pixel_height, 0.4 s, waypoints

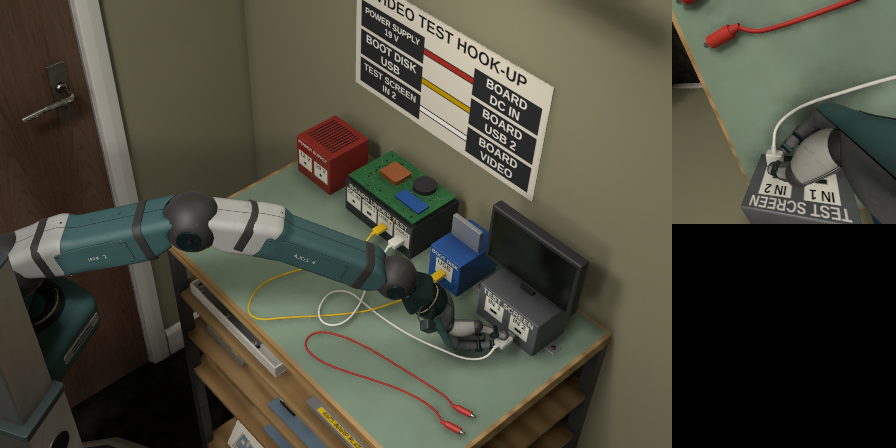R 288 1340 1084, 99 11 -11, -10 99 12, 0, tips 15 36 124, 16 57 125, 7 45 63. Base. Camera 1382, 0 70 72, 100 0 0

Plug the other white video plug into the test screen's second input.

R501337039500500500500t502512496i502489496m500499501 B500500500
